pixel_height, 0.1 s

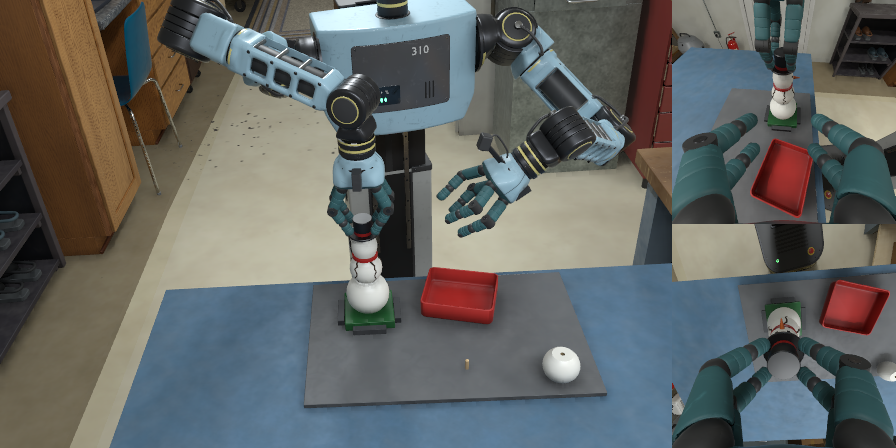R -10 648 984, 0 100 0, 100 0 -9, 28, tips 18 -22 131, 19 22 131, -19 22 131, -19 -22 131. L 147 650 997, -82 57 -5, -6 0 100, 55, tips 19 36 131, 19 -35 131, -19 -35 131, -19 35 131. Camera 863, -5 55 83, 100 8 0

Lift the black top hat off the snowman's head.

R361221214500500500490t500505500i500495500m500492500r500508500 L454211213500500500501t500500500i500500500m500500500r500500500
